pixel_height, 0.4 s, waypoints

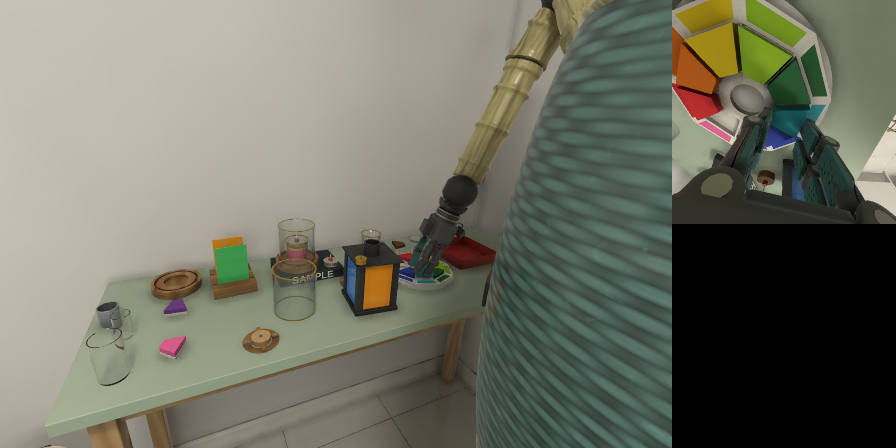R 251 421 812, -34 94 -2, 5 0 -100, 37. Base. Camera 474, 1 35 94, 100 -2 0

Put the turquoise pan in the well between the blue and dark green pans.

R420266048500500500494 B500500500
